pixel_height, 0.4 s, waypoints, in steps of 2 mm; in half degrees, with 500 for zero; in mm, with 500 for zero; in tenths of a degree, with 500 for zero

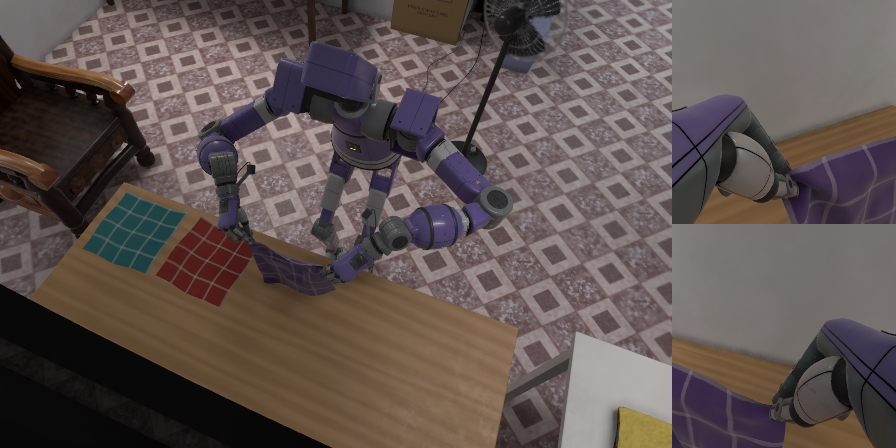R -227 1105 612, 47 80 -37, -29 -25 -92, 0, tips 14 41 125, 17 52 126, 6 45 62, -10 44 55. L -16 1106 518, -59 80 12, 54 27 80, 0, tips 14 -40 126, 17 -50 125, 7 -45 63, -10 -44 56. Base. Camera 2184, 1 86 52, 100 -1 0

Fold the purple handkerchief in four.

R248238545498499499500t502516494i502485495m500499501r500500500 L323269545502500501501t503483494i503514495m500501501r500501500 B500500500
